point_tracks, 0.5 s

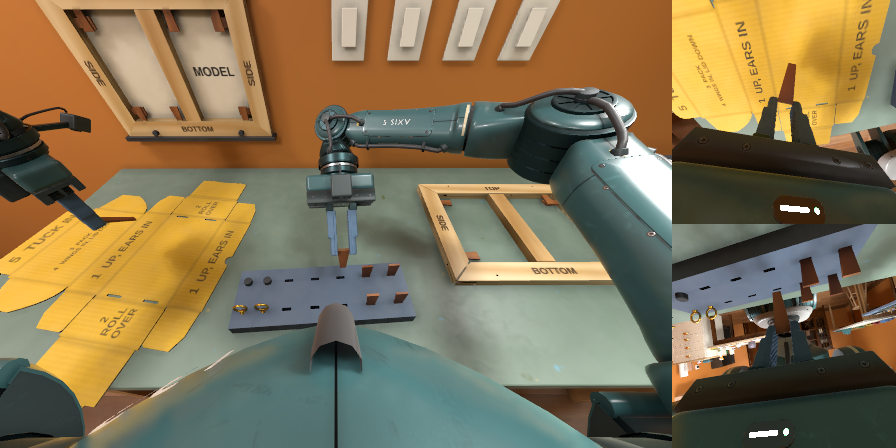R 12 40 374, 6 99 -10, 100 -5 4, 19. L -428 -9 391, 0 68 73, 87 36 -34, 19. Base. Head 0 47. Camera 1216, 0 -68 -73
0: (338.3, 177.0, 0.386)
1: (330.6, 247.5, 0.373)
2: (354.1, 246.2, 0.375)
10: (18.2, 155.9, 0.303)
11: (95.0, 222.1, 0.384)
12: (84.0, 214.1, 0.397)
base: (0.000, 0.000, 0.000)
head: (0.000, 0.822)

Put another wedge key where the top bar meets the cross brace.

0: (398.3, 144.5, 0.352)
1: (390.6, 219.8, 0.375)
2: (402.5, 219.3, 0.376)
10: (18.0, 155.6, 0.303)
11: (92.1, 219.9, 0.387)
12: (86.5, 215.8, 0.394)
